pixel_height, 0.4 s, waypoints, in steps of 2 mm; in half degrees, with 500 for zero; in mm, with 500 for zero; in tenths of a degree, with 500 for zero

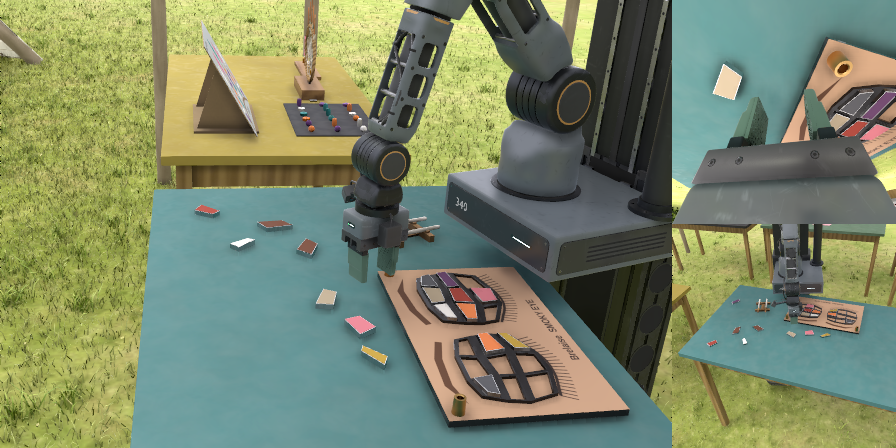R 91 587 1176, 0 100 0, 83 0 56, 47. Base. Camera 1441, 2 40 92, 100 -5 0

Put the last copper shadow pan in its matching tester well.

R301234428501483500500 B500500500
